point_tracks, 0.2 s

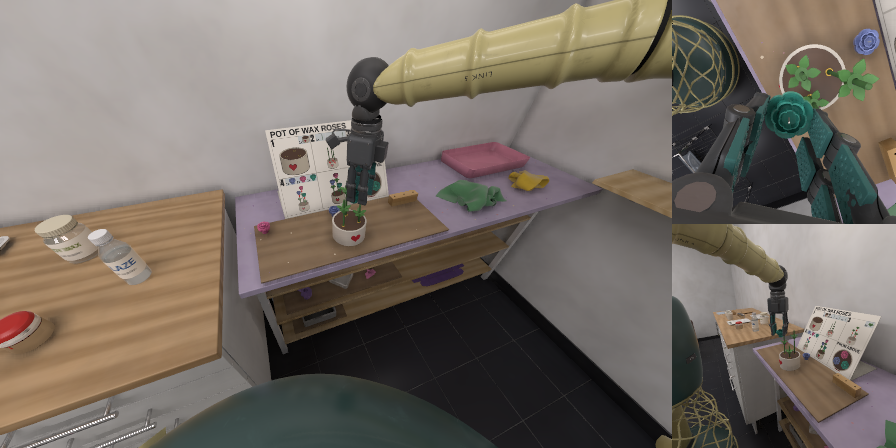R 61 -82 567, -1 75 66, 40 -60 69, 38. Camera 527, 0 -74 -67
0: (363.6, 143.9, 0.488)
1: (355.3, 196.5, 0.547)
2: (362.8, 184.9, 0.588)

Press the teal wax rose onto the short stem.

0: (375.1, 142.5, 0.516)
1: (367.9, 191.5, 0.580)
2: (371.1, 182.9, 0.611)
